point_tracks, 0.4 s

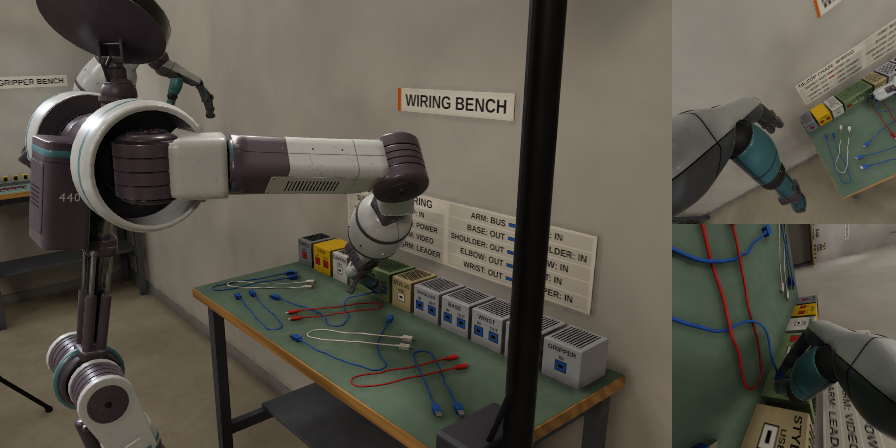R 122 192 1864, 58 55 60, -59 -22 77, 1, tips 23 43 153, 25 73 154, 9 56 78. L -453 -338 1902, 2 96 27, -80 18 -57, 119, tips 21 14 152, 30 -130 154, 6 -130 154. Base. Camera 739, -2 -96 -27
0: (353.0, 266.2, 1.791)
1: (377.5, 287.4, 1.855)
2: (373.0, 285.3, 1.872)
3: (0.023, 0.043, 0.153)
4: (0.025, 0.073, 0.154)
5: (0.009, 0.056, 0.078)
10: (184.8, 73.5, 1.869)
11: (166.7, 115.2, 1.862)
12: (208.9, 111.7, 1.941)
13: (0.021, 0.014, 0.152)
14: (0.030, -0.130, 0.154)
15: (0.006, -0.130, 0.154)
base: (0.000, 0.000, 0.000)

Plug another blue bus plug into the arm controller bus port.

0: (356.2, 266.0, 1.798)
1: (380.7, 286.8, 1.862)
2: (376.5, 284.9, 1.878)
3: (0.023, 0.063, 0.146)
4: (0.028, 0.053, 0.147)
5: (0.009, 0.055, 0.079)
10: (185.4, 73.6, 1.870)
11: (167.3, 115.3, 1.863)
12: (209.4, 111.8, 1.943)
